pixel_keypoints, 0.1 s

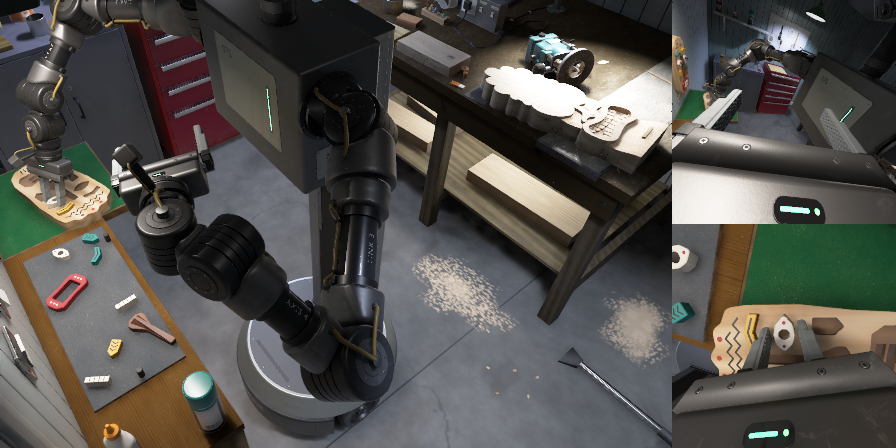R -770 -67 1430, -13 87 47, -93 -28 25, 37. L -267 -119 798, -30 -65 70, 95 -30 12, 110. Base. Camera 1056, 0 -68 -74

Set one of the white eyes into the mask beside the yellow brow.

R213397495228463495209454496 L331454500 B500500500
